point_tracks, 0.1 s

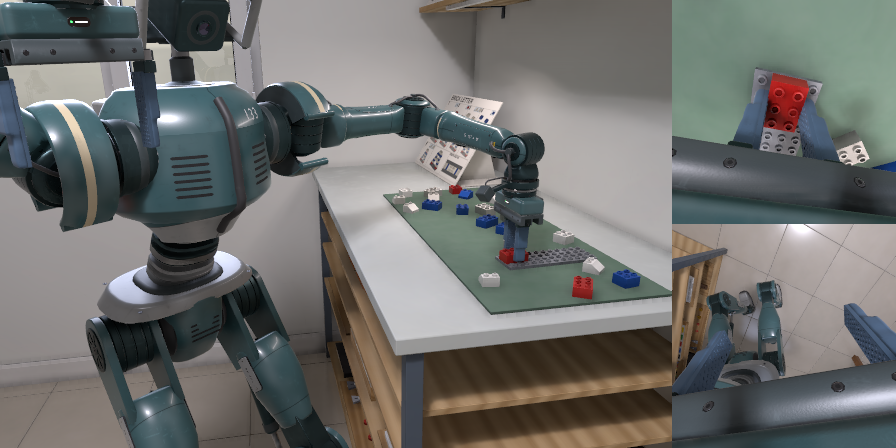R -233 -76 496, 4 95 31, -69 25 -68, 110. L 362 56 1062, 3 95 31, -17 -30 94, 30. Base. Camera 1266, -4 -95 -31
0: (64.5, 6.4, 0.459)
1: (153.1, 133.7, 0.540)
2: (13.4, 153.5, 0.452)
10: (518.0, 193.4, 1.025)
11: (507.3, 246.4, 1.085)
12: (519.4, 255.0, 1.038)
base: (0.000, 0.000, 0.000)

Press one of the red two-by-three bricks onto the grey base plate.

0: (65.5, 5.9, 0.458)
1: (153.9, 133.3, 0.539)
2: (14.2, 152.9, 0.452)
10: (518.2, 193.3, 1.026)
11: (510.9, 248.7, 1.072)
12: (515.9, 252.2, 1.053)
